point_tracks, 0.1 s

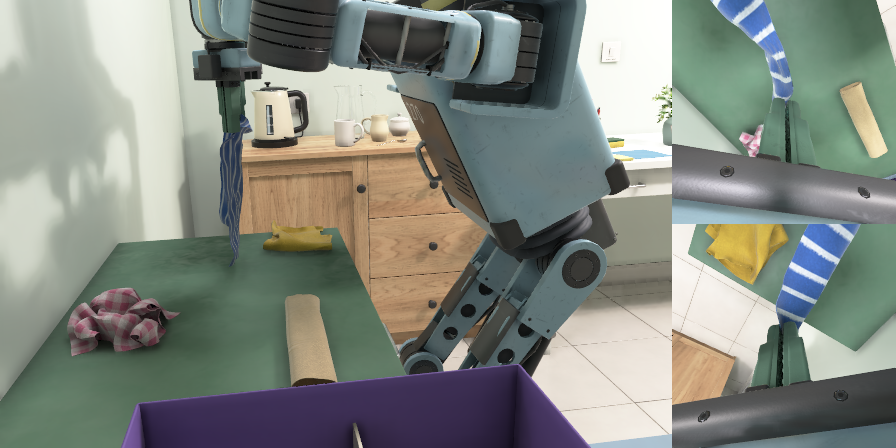R -194 -217 1143, 4 96 28, -61 25 -75, 2. L -174 -164 962, 3 96 29, 79 15 -59, 2. Base. Camera 1153, -4 -96 -28
0: (230.9, 49.6, 1.109)
1: (240.6, 112.4, 1.151)
2: (232.3, 113.6, 1.134)
10: (223.9, 48.7, 0.927)
11: (234.7, 124.4, 0.955)
12: (225.8, 123.7, 0.968)
base: (0.000, 0.000, 0.000)

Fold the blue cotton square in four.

0: (231.0, 49.6, 1.109)
1: (240.8, 112.4, 1.151)
2: (232.2, 113.6, 1.134)
10: (224.0, 48.6, 0.927)
11: (234.5, 124.4, 0.956)
12: (226.0, 123.7, 0.968)
